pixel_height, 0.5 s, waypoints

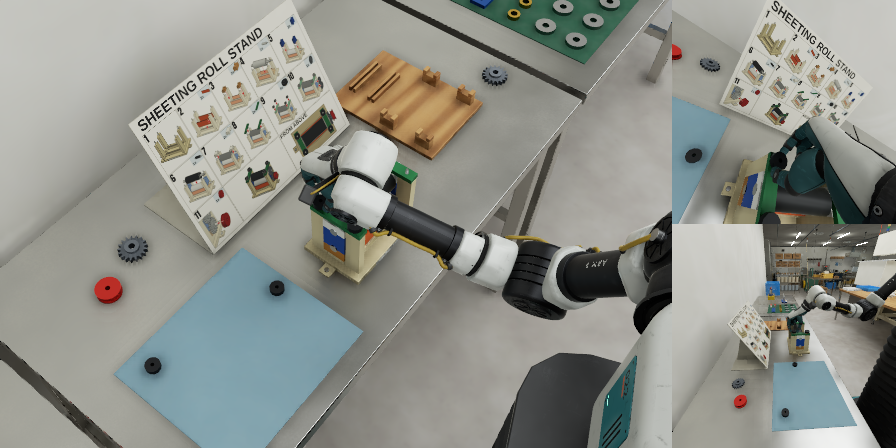R -30 1078 806, 0 100 -1, -61 0 79, 11, tips 17 29 124, 15 64 125, 7 45 63, -10 43 56, -22 42 51. Base. Camera 1233, 0 82 57, 100 0 0

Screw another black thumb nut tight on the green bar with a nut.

R321198154501618500489t501522493i504476491m500500500r500500500l501499501 B500500500
